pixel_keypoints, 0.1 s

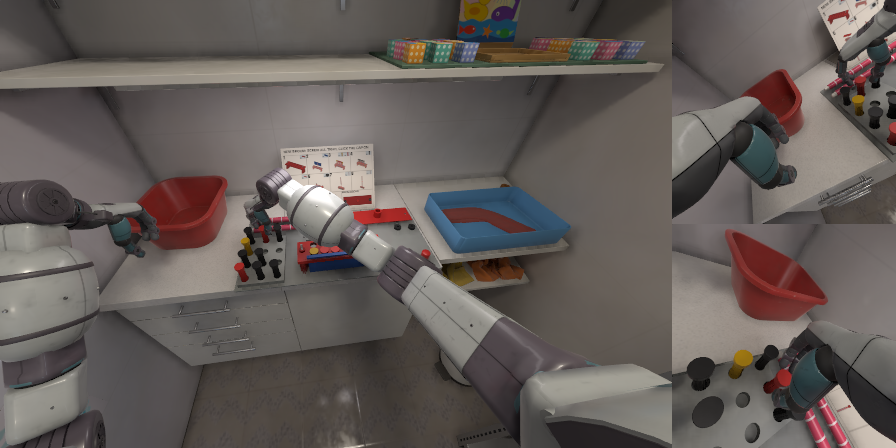R -280 13 853, 0 74 67, -76 -43 48, 40, tips 21 28 153, 30 88 155, 6 88 154. L -535 53 627, 0 75 66, 13 66 -74, 43, tips 21 -26 153, 30 -89 155, 6 -90 154. Base. Head -8 42. Camera 1551, 0 -74 -67

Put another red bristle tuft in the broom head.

R418465500430508503422499497t500504500i500495500m500495500 L282476500305537505314517495t500500500i500500500m500500500 B500500500
